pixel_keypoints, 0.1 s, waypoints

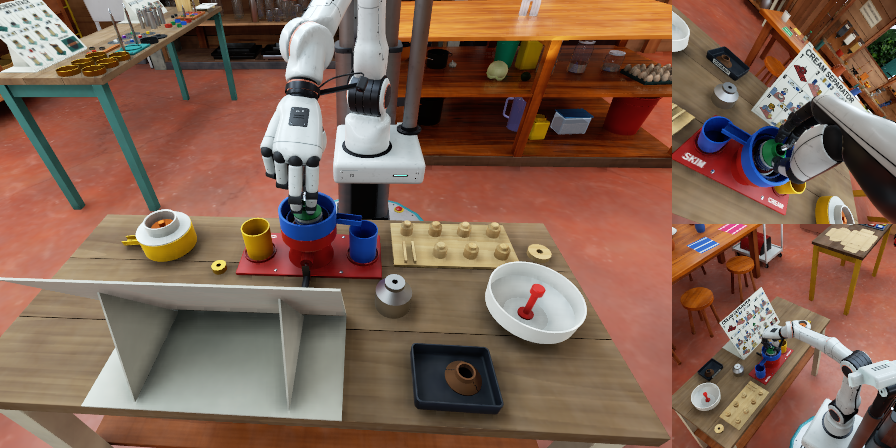R -61 -50 724, -8 79 61, -6 60 -80, 23, tips 21 44 176, 34 89 178, 8 88 177, -14 60 80, -31 59 73. Camera 1328, -2 -76 -65

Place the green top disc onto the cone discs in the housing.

R471383503470458495469470511t501507498i499495498m500499500r500500499l501500500
